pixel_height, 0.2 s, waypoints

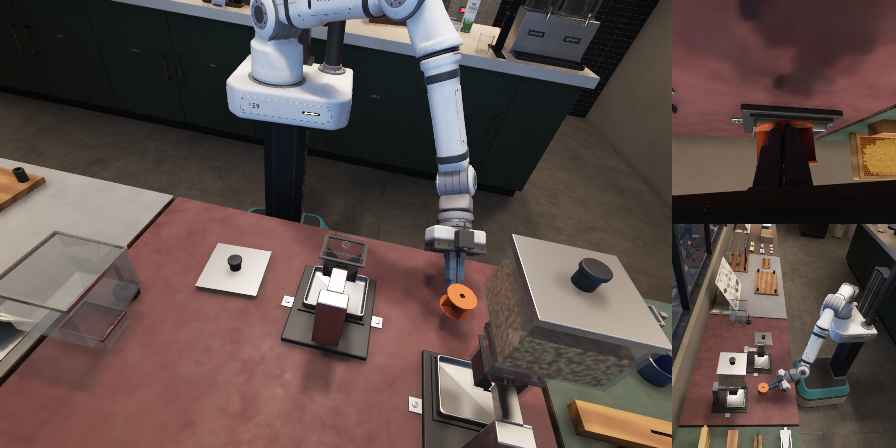R 297 506 415, -2 60 -80, 100 8 4, 2. Camera 577, 8 66 75, 99 -12 0

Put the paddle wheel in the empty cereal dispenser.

R455283084503487514498
